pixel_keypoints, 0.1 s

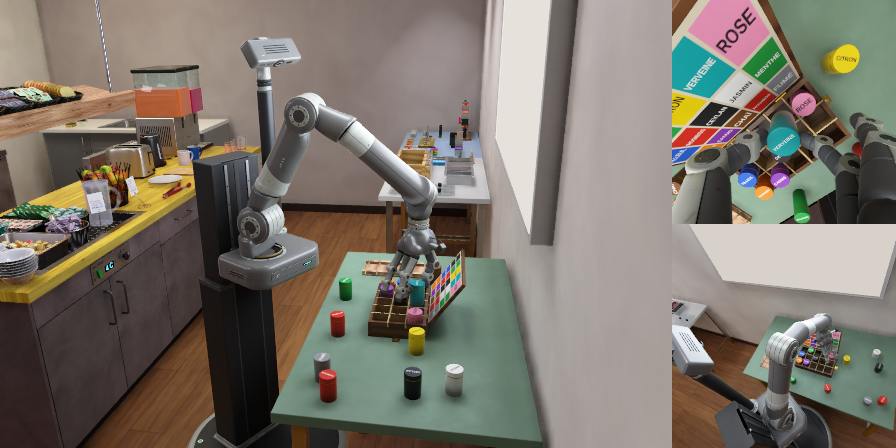R 240 175 1680, 2 95 32, -83 19 -52, 37, tips 0 -32 176, 30 95 177, 0 29 178, -30 98 175. Base. Camera 864, -3 -94 -33

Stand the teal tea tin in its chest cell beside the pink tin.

R580532502585586500574591504t500510497i500501500m500484495r500498501 B500500500
